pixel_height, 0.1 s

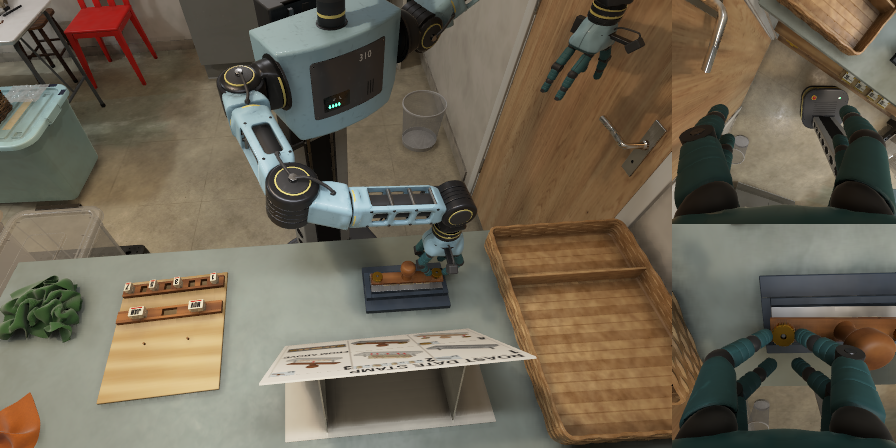R 197 785 470, 0 100 0, -100 0 -4, 22, tips 19 -19 131, 19 19 131, -19 16 131, -19 -16 131. L 507 516 778, 0 100 0, -84 0 -55, 112, tips 19 66 131, 19 -66 131, -19 -66 131, -19 66 131. Base. Camera 863, -4 80 60, 100 5 0

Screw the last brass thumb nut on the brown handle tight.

R439264079500572499483t500510497i500487495m500489496r500511496 L571079347500500500500 B500500500
